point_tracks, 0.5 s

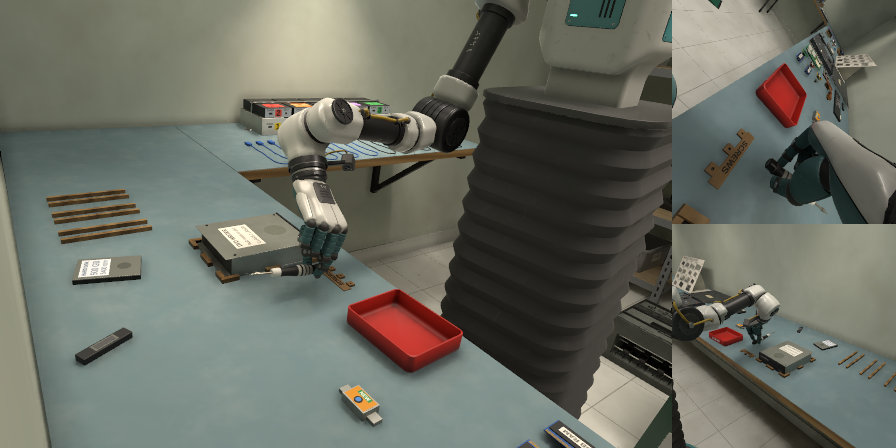R -37 69 797, -30 93 22, 61 37 -70, 5, tips 15 32 125, 16 61 126, 6 43 72, -10 40 64, -21 39 58. Base. Camera 1226, 9 -91 -40
0: (333.9, 196.5, 0.770)
1: (308.1, 261.3, 0.806)
2: (316.9, 267.8, 0.788)
3: (0.015, 0.032, 0.125)
4: (0.016, 0.061, 0.126)
5: (0.006, 0.043, 0.072)
6: (-0.010, 0.040, 0.064)
7: (-0.021, 0.039, 0.058)
base: (0.000, 0.000, 0.000)

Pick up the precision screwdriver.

0: (319.4, 212.6, 0.763)
1: (309.4, 275.7, 0.816)
2: (316.3, 281.0, 0.802)
3: (0.016, 0.037, 0.124)
4: (0.016, 0.057, 0.125)
